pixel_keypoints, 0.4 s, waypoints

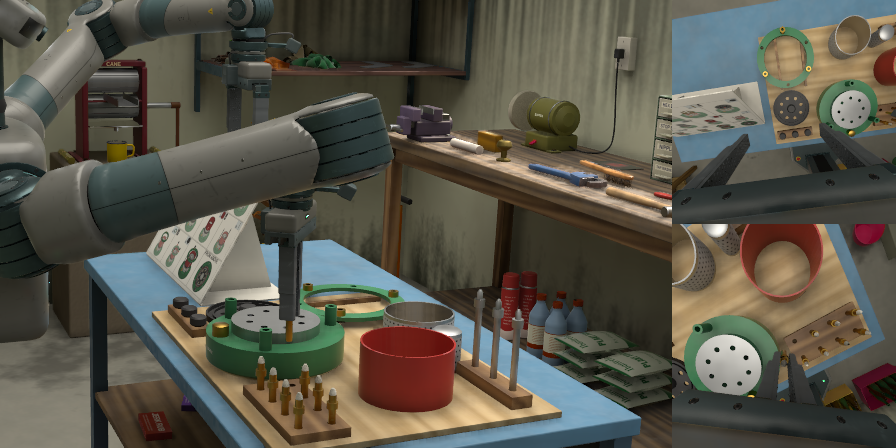R -72 134 1694, -3 97 22, -23 21 -95, 15. L -167 -136 2019, -4 97 22, 40 22 -89, 128. Base. Camera 646, 4 -97 -22

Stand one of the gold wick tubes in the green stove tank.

R441456560441559557436566561 L411293501 B500500500
